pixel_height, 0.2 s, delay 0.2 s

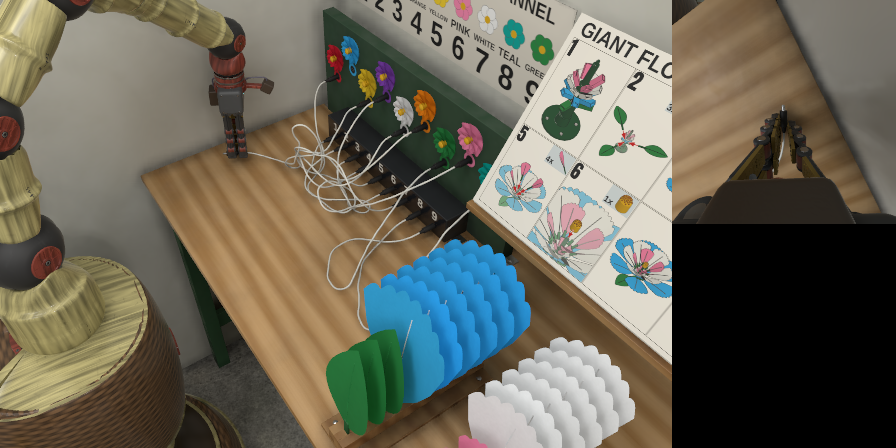R -263 885 1146, -6 100 -1, -9 1 100, 10. Camera 919, -3 71 71, 100 4 0

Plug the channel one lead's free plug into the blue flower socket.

R249128089502569508490
